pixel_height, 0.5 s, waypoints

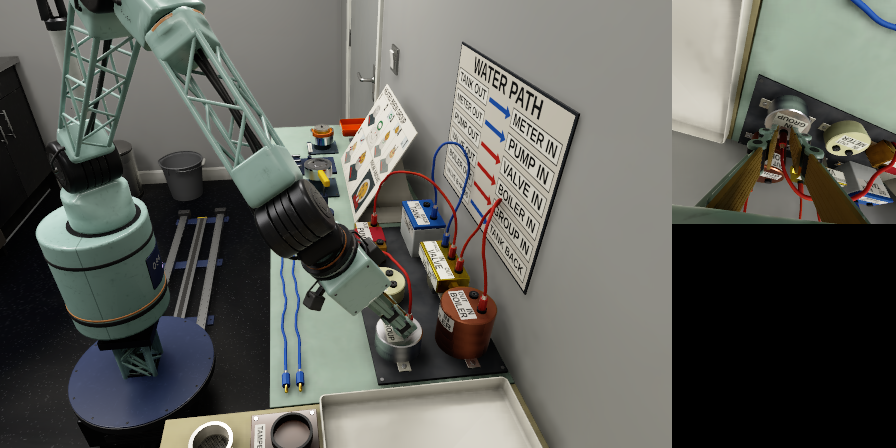R 118 621 618, 52 82 24, -41 -1 91, 24. Camera 701, 0 55 84, 100 0 0

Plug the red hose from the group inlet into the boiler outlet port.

R384307113505505504501
